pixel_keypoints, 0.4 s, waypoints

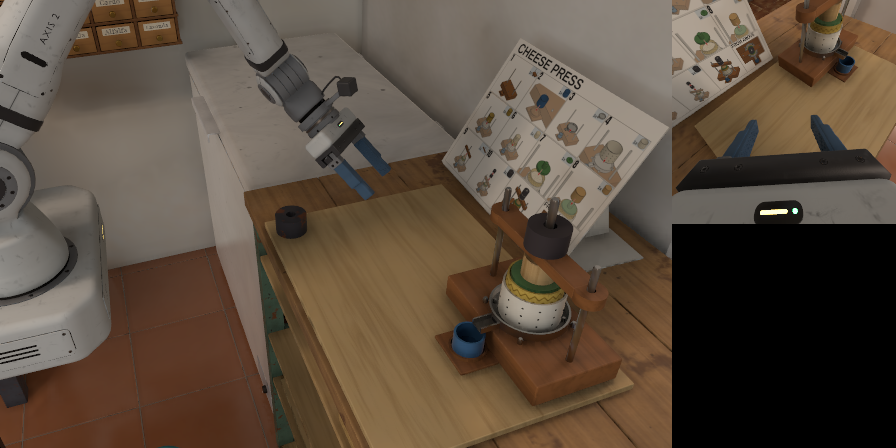R 64 -76 1041, 68 72 15, -39 52 -76, 74. Camera 694, -1 -81 -58

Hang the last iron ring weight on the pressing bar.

R404379555465426556447466557
